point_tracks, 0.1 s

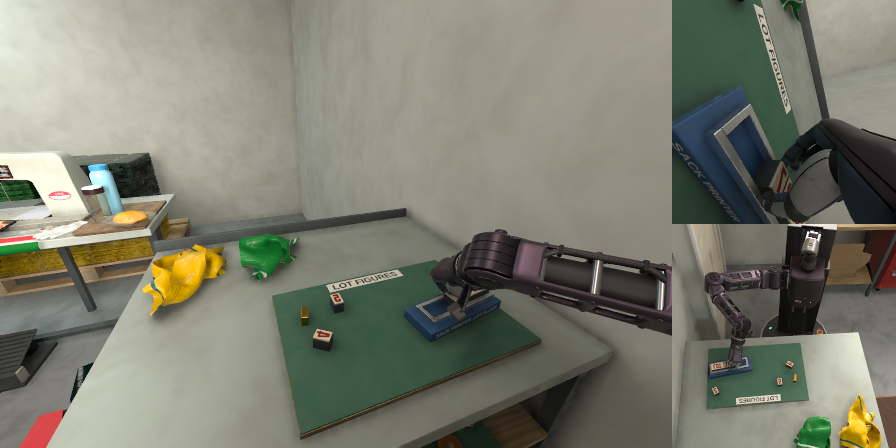R 238 145 527, 44 70 56, -46 -36 81, 17, tips 13 19 104, 13 58 105, 6 38 53, -8 36 47, -18 35 43. Base. Camera 406, 0 -91 -40
0: (439.2, 257.6, 0.460)
1: (460.0, 300.2, 0.512)
2: (444.9, 289.6, 0.542)
3: (0.013, 0.019, 0.104)
4: (0.013, 0.058, 0.105)
5: (0.006, 0.038, 0.053)
6: (-0.008, 0.036, 0.047)
7: (-0.018, 0.035, 0.043)
base: (0.000, 0.000, 0.000)

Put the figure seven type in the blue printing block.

0: (439.5, 257.8, 0.460)
1: (460.6, 300.6, 0.512)
2: (444.9, 289.5, 0.543)
3: (0.013, 0.017, 0.104)
4: (0.013, 0.060, 0.105)
5: (0.006, 0.037, 0.053)
6: (-0.008, 0.035, 0.047)
